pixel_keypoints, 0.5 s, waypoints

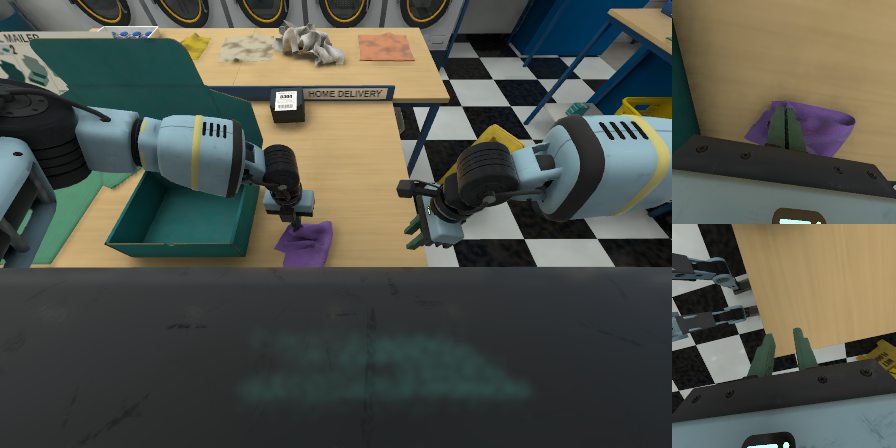R 169 31 499, -22 48 85, 2 -86 50, 27. L -110 -4 617, 0 49 87, 100 6 -3, 2. Base. Head 0 60. Camera 560, 0 -50 -87

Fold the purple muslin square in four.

R608475500 L452460499462498499458498499 B500500500
